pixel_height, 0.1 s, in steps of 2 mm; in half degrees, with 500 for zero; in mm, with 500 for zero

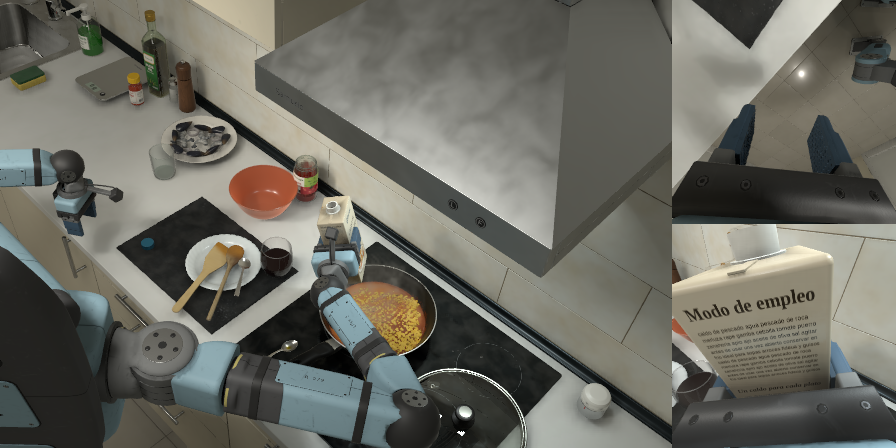R 73 1189 1155, 17 2 99, 94 -29 -15, 61. L -553 1275 1262, 0 100 0, -22 0 -98, 58. Camera 2329, 4 70 71, 100 -5 0

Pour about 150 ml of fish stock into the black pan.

R319227571502489513490 L081220527500500500500
